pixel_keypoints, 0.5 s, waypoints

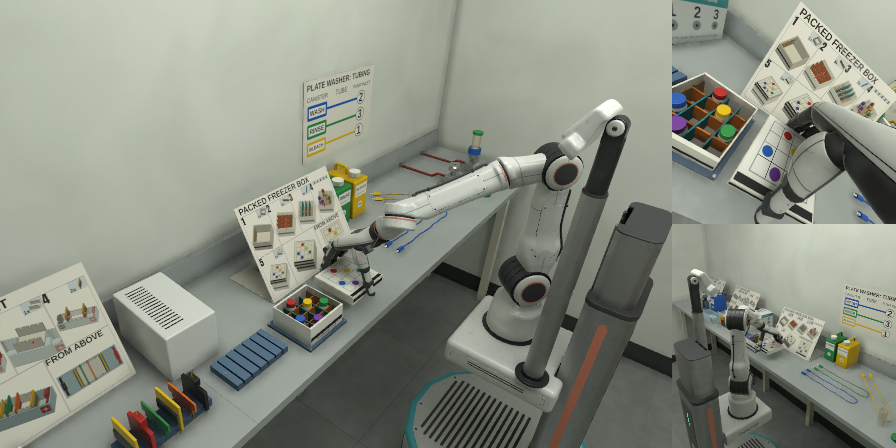R 32 161 1451, -6 86 51, -78 -36 52, 136, tips 21 -21 174, 30 151 176, 6 147 178, -17 146 172, -39 141 149. Base. Camera 945, 4 -86 -50

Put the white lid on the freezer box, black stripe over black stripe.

R486528444505597447465565446t500505501i500499501m500499500r500498501l500502499 B500500500
